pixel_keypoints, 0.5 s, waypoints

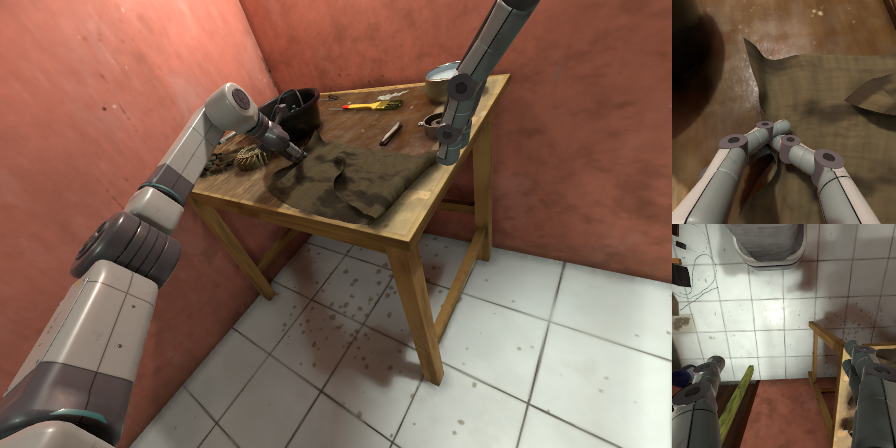R 147 -53 190, 31 73 61, -78 -18 60, 126, tips 0 -75 146, 12 74 147, -12 74 147. L -95 -179 829, 55 30 78, 69 36 -63, 0, tips 0 -8 140, 12 -1 145, -12 -18 144. Camera 375, -31 -73 -62

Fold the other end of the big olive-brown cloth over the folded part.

R789072493892375496616371497 L428351477463389479458386479t500497498i500509496m500498501
